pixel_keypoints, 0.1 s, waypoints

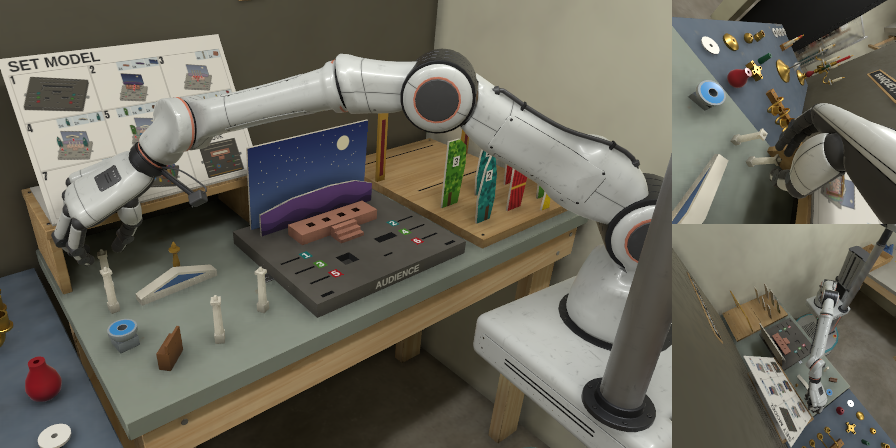R -423 43 1033, -30 61 73, -81 24 -54, 34, tips 21 39 177, 33 94 178, 9 94 178, -14 57 94, -31 55 85. Base. Camera 1436, 1 -88 -48

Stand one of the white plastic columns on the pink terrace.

R270491513283546510256557513t500500500i500500500m500500500r500500500l501500499 B500500500
